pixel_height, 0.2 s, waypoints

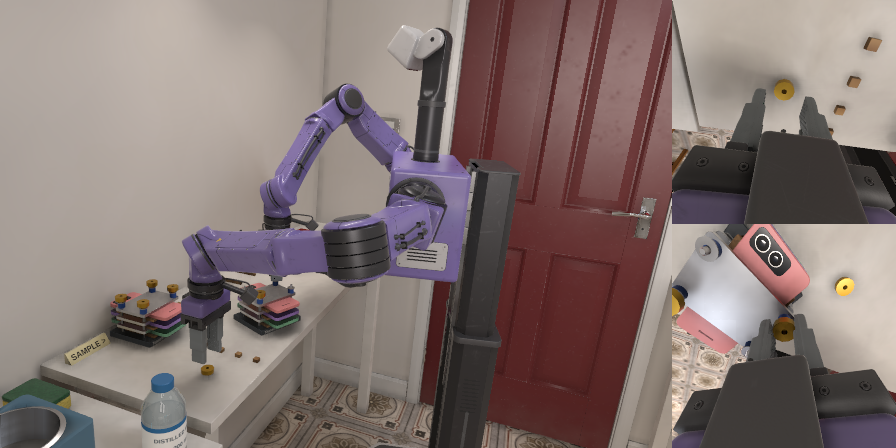R -125 461 1156, -1 100 0, -27 0 96, 23. L -223 513 859, 0 100 0, 37 0 93, 40. Base. Camera 566, 2 27 96, 100 -6 0

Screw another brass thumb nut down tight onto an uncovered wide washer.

R275272105500502500491 L206349053 B500500500
